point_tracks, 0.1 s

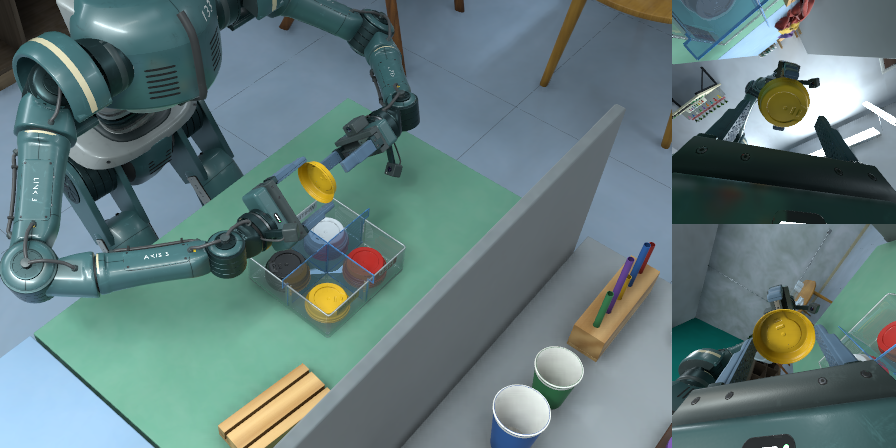R -40 -67 1501, 65 -56 52, 51 82 24, 82. L -7 -97 1529, -64 56 -52, 56 -12 -82, 92. Base. Camera 2072, 3 -66 -75
0: (263.7, 223.1, 1.439)
1: (296.2, 159.8, 1.489)
2: (326.8, 209.0, 1.514)
10: (373.2, 133.7, 1.592)
11: (349.4, 162.5, 1.484)
12: (313.9, 173.3, 1.575)
base: (0.000, 0.000, 0.000)

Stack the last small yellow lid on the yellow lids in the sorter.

0: (263.7, 223.1, 1.439)
1: (296.6, 160.4, 1.489)
2: (326.4, 208.4, 1.513)
10: (370.9, 135.8, 1.588)
11: (346.8, 164.8, 1.480)
12: (311.4, 175.5, 1.571)
